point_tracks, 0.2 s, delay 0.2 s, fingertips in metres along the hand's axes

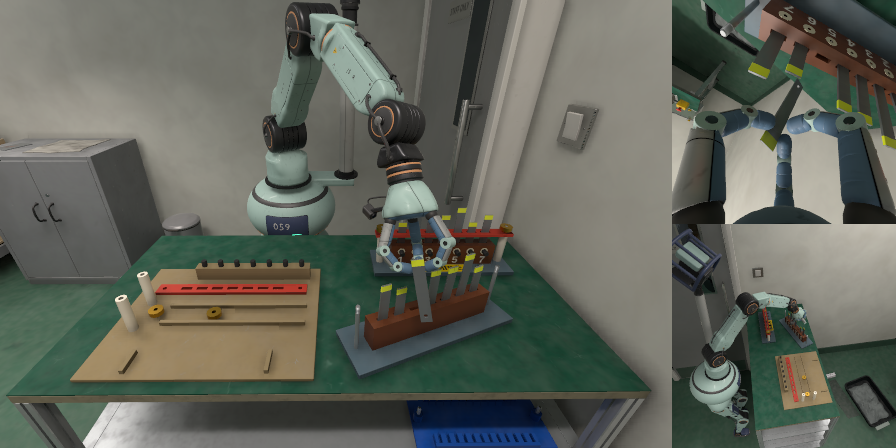R 140 79 515, 15 99 -3, 97 -14 22, 18, tips 0 -19 133, 11 6 130, -16 10 133. Base. Camera 493, 0 -88 -47
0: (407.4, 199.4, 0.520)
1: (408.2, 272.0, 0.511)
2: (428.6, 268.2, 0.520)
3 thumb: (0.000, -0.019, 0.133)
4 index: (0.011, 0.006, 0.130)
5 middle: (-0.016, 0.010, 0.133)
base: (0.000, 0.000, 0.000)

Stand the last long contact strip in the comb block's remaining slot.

0: (409.9, 196.8, 0.522)
1: (415.8, 268.2, 0.517)
2: (427.0, 265.7, 0.524)
3 thumb: (0.000, -0.015, 0.130)
4 index: (0.010, 0.006, 0.129)
5 middle: (-0.012, 0.004, 0.129)
